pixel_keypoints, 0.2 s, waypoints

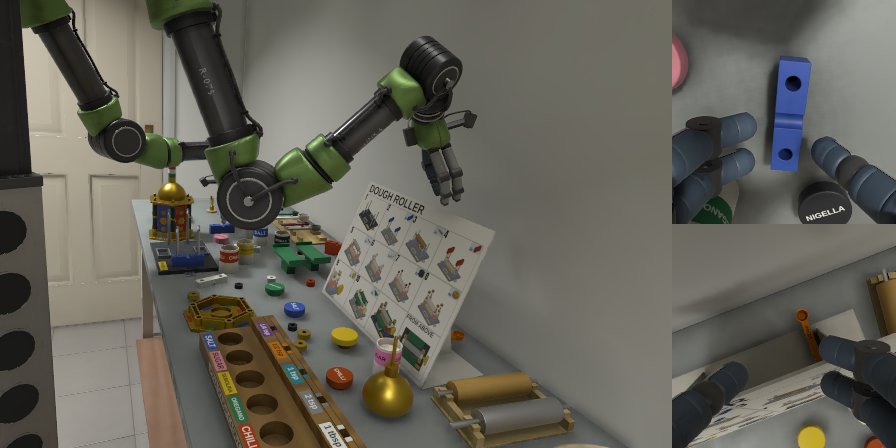R 199 -60 867, 29 90 32, 17 28 -95, 41, tips 0 -30 145, 12 28 147, -12 29 147. L -350 -23 1485, -10 96 26, -48 -27 84, 32, tips 0 25 146, 12 -24 146, -12 -24 146. Base. Camera 456, 10 -96 -26

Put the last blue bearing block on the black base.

R663383408666474420683489423t500500500i500500500m500500500 L391432500387483503392492497t500500500i500500500m500500500 B500500500
